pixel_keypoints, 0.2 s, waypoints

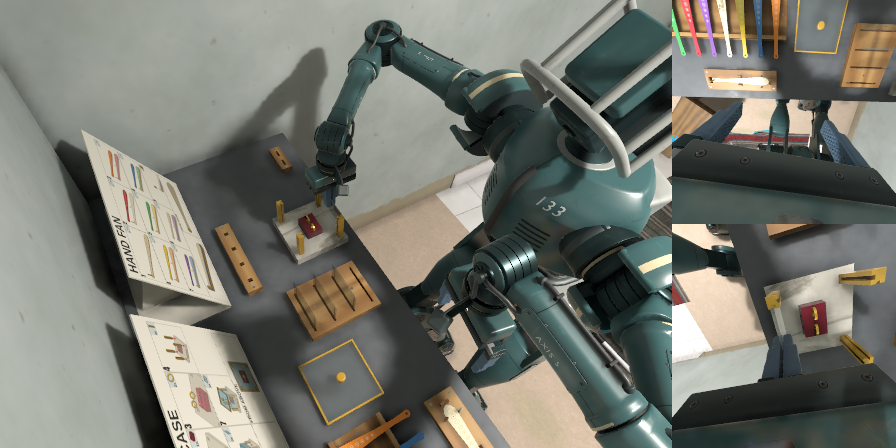R -16 -57 1141, -4 60 80, -87 38 -32, 2. L 203 173 748, -4 59 81, -32 -77 55, 110. Base. Camera 1768, 4 -59 -81

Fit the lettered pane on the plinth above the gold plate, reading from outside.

R494420509495467507490470509 B500500500
